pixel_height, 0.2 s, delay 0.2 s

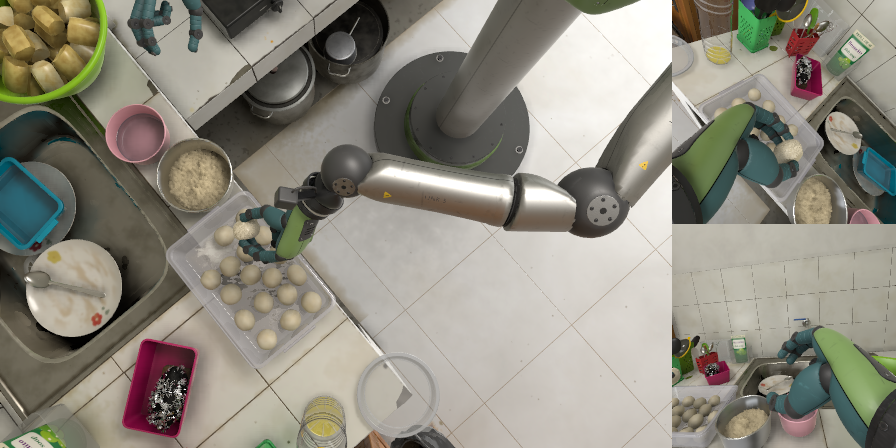R -260 803 387, -1 51 -86, -79 -53 -31, 50, tips 15 15 124, 24 79 125, 6 79 125, -10 40 66, -22 39 60. L -142 850 92, -80 57 17, -7 -37 93, 25, tips 15 -26 125, 24 -65 125, 6 -65 125, -10 -41 65, -21 -39 58. Camera 1045, 0 99 12, 100 0 0

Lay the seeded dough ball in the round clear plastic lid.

R172044242500500500501t500500500i500500500m500500500r500500500l500500500 L286277181486495497498t500499499i500501500m500501500r500500500l500500500
